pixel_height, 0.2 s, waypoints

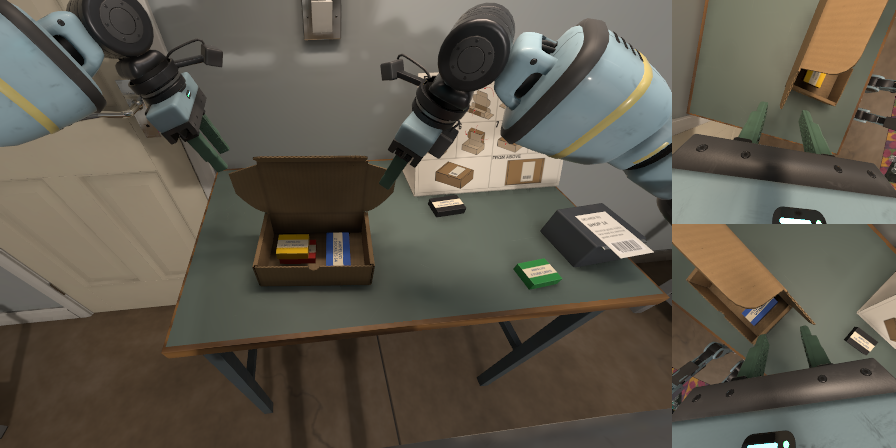R 100 287 390, -26 94 20, 52 -4 86, 45. L -208 277 428, 31 94 10, 19 5 -98, 45. Base. Head -6 47. Camera 504, 0 73 68, 100 0 0

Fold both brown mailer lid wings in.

R397157223500467498497 L219154227 B500500500
